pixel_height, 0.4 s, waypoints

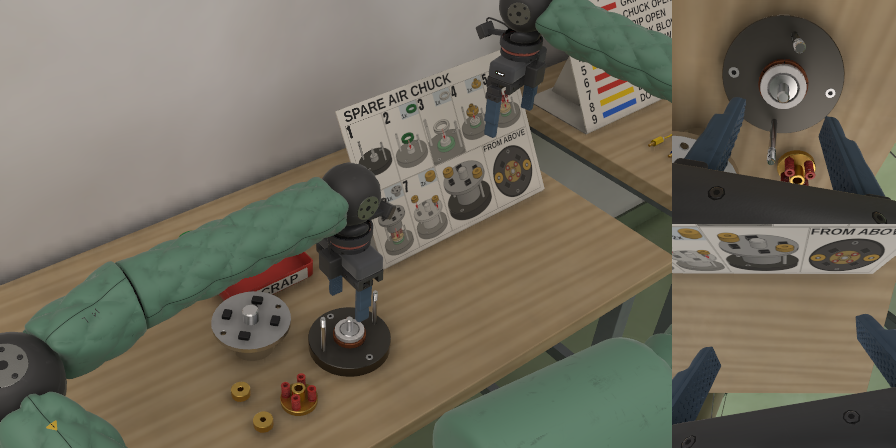R 304 742 1202, 0 100 0, 66 0 75, 110. L 15 879 880, 0 100 0, 57 0 -82, 61. Camera 986, 0 64 77, 100 1 0

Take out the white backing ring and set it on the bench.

R509115245500500500500 L348325045500499500500
